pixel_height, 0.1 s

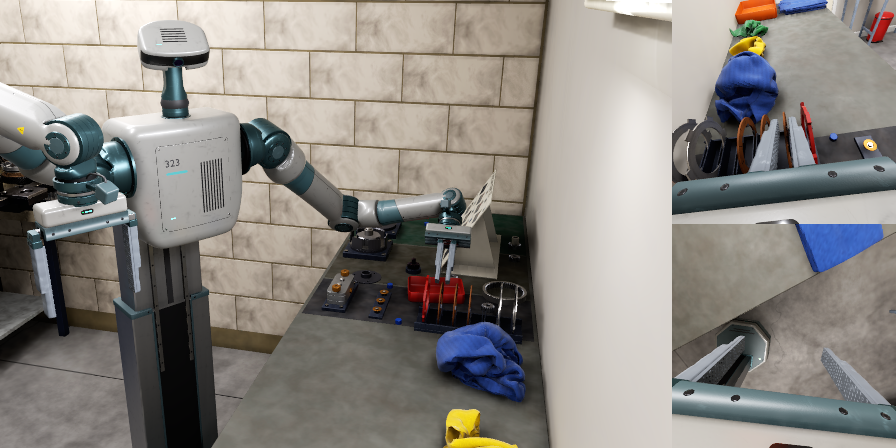R -394 465 933, 0 100 0, -75 0 -66, 128. L 300 739 1599, -20 60 -77, -97 0 25, 17. Base. Camera 880, 0 34 94, 100 -1 0

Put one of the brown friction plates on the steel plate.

R093295415 L442277141500500500483
